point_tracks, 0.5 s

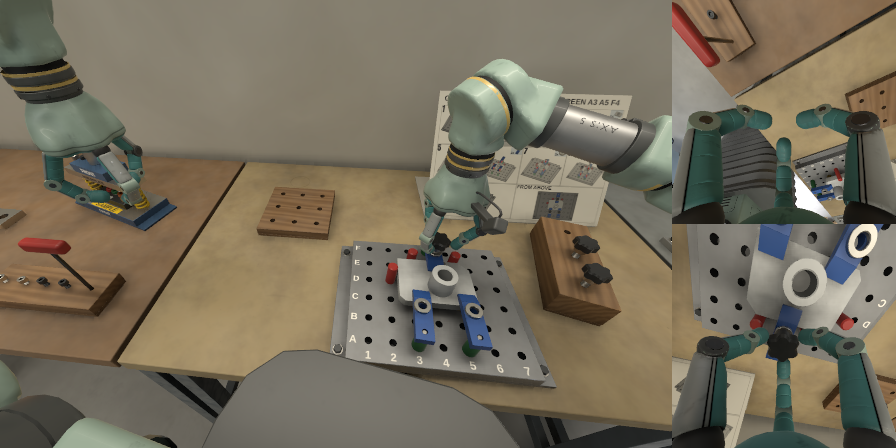R 187 28 490, 1 73 68, -95 -20 23, 40, tips 0 -28 146, 23 14 146, -25 14 146. L -328 -43 418, 0 73 69, 7 -69 72, 30, tips 0 23 133, 20 -12 132, -20 -12 132. Base. Head 15 43. Camera 469, 0 -73 -69
0: (458.2, 183.3, 0.408)
1: (455.5, 241.8, 0.483)
2: (421.3, 234.7, 0.497)
3: (0.000, -0.028, 0.146)
4: (0.023, 0.014, 0.146)
5: (-0.025, 0.014, 0.146)
10: (70.7, 118.4, 0.335)
11: (132.8, 185.9, 0.436)
12: (112.0, 205.8, 0.400)
13: (0.000, 0.023, 0.133)
14: (0.020, -0.012, 0.132)
15: (-0.020, -0.012, 0.132)
base: (0.000, 0.000, 0.000)
head: (0.263, 0.750)

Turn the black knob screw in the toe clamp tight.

0: (458.7, 183.2, 0.408)
1: (446.9, 228.4, 0.508)
2: (429.0, 248.8, 0.472)
3: (0.000, -0.033, 0.146)
4: (0.028, 0.017, 0.147)
5: (-0.028, 0.016, 0.146)
10: (70.8, 118.5, 0.335)
11: (132.8, 185.9, 0.436)
12: (112.0, 205.8, 0.400)
14: (0.019, -0.011, 0.132)
